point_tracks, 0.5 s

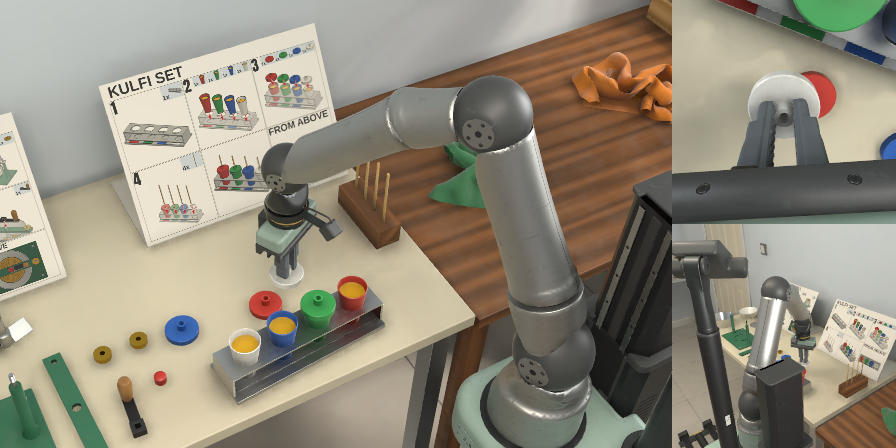R -82 71 1604, -4 69 72, -50 61 -61, 13. Base. Camera 1299, 4 -69 -72
0: (285.6, 215.3, 1.518)
1: (290.9, 259.2, 1.615)
2: (280.2, 272.0, 1.594)
base: (0.000, 0.000, 0.000)

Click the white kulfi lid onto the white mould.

0: (258.0, 235.3, 1.413)
1: (263.1, 283.9, 1.506)
2: (256.0, 292.3, 1.493)
